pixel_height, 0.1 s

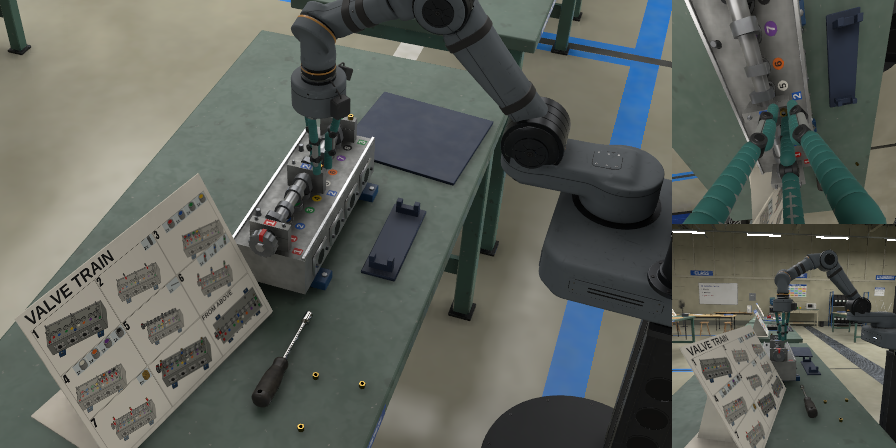R -25 1148 1488, 1 100 0, 98 -1 18, 17. Base. Camera 1320, 0 66 75, 100 -1 0

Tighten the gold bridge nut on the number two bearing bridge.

R319162173500471500483
